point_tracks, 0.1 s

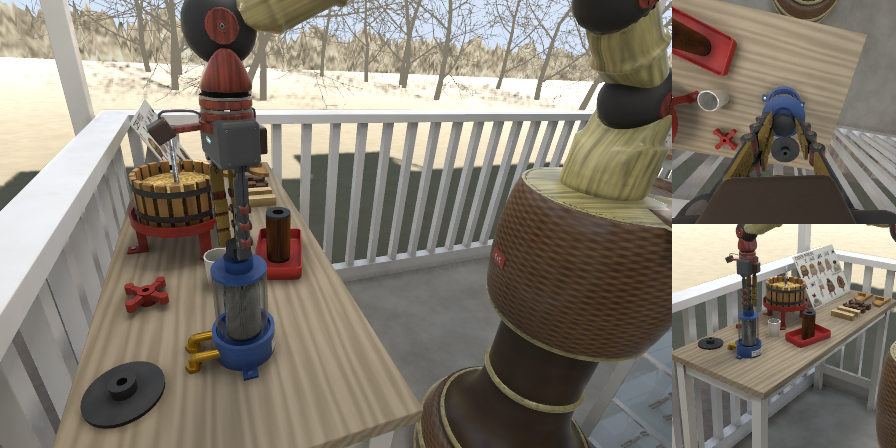R -146 22 534, -5 89 46, 56 40 -73, 36. Camera 492, 6 -89 -45
0: (230.2, 159.4, 0.480)
1: (230.4, 229.7, 0.554)
2: (243.7, 245.9, 0.514)

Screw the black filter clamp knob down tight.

0: (229.5, 159.5, 0.479)
1: (228.7, 228.3, 0.558)
2: (244.8, 247.8, 0.510)
